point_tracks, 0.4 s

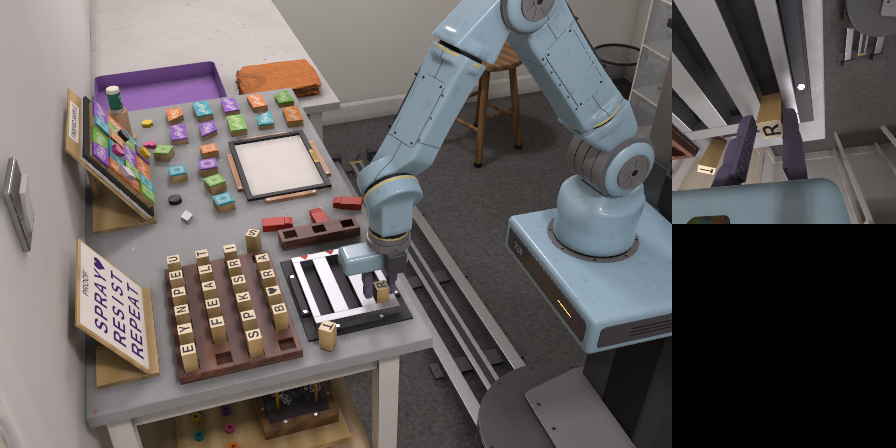R 85 102 1170, 3 81 58, 96 -18 21, 28. Base. Camera 794, -3 -81 -58
0: (387.7, 226.1, 1.100)
1: (372.5, 287.9, 1.165)
2: (400.3, 282.1, 1.175)
base: (0.000, 0.000, 0.000)

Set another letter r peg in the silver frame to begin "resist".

0: (382.3, 205.7, 1.081)
1: (367.2, 269.6, 1.146)
2: (395.5, 263.8, 1.156)
